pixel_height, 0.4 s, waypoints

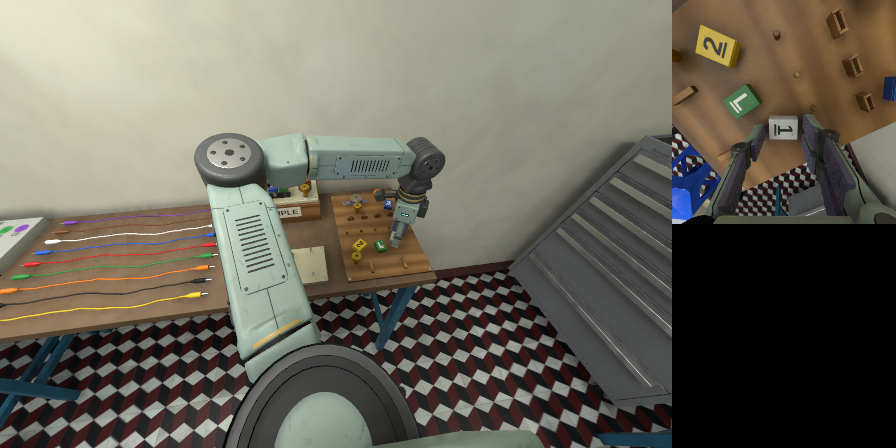R 179 494 418, 0 100 0, 37 0 93, 46. Base. Head -7 47. Camera 516, 0 73 68, 100 0 0

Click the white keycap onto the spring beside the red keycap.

R397234022500500500476 B500500500 E500499
